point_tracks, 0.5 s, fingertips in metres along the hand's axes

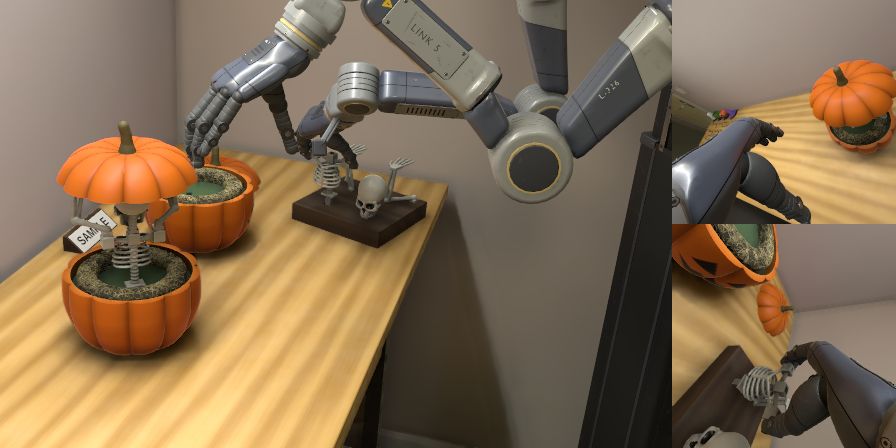R -9 -122 1679, 28 54 80, -83 -29 48, 78, tips 15 1 125, 24 94 126, 7 94 125, -10 40 59, -21 40 53. L -109 -89 1099, -6 90 43, 94 -10 33, 96, tips 15 12 123, 21 -106 124, 4 -106 125, -13 -107 122, -28 -104 102. Base. Camera 737, 6 -90 -43
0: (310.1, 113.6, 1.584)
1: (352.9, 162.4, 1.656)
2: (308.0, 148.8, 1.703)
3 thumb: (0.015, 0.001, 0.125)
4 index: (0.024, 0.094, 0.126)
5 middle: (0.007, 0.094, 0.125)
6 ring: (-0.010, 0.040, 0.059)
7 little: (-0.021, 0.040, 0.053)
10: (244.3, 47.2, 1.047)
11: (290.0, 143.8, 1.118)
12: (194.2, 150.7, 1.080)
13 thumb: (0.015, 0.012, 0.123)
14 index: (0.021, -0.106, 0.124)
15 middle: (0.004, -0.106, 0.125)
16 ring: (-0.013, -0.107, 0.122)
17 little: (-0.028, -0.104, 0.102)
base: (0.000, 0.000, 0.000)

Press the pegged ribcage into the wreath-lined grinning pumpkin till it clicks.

0: (309.7, 78.6, 1.546)
1: (346.1, 126.8, 1.631)
2: (303.7, 117.8, 1.661)
3 thumb: (0.016, 0.033, 0.123)
4 index: (0.023, 0.075, 0.126)
5 middle: (0.006, 0.078, 0.124)
6 ring: (-0.010, 0.042, 0.056)
7 little: (-0.021, 0.041, 0.052)
10: (244.4, 47.2, 1.048)
11: (290.0, 143.9, 1.118)
12: (194.2, 150.7, 1.080)
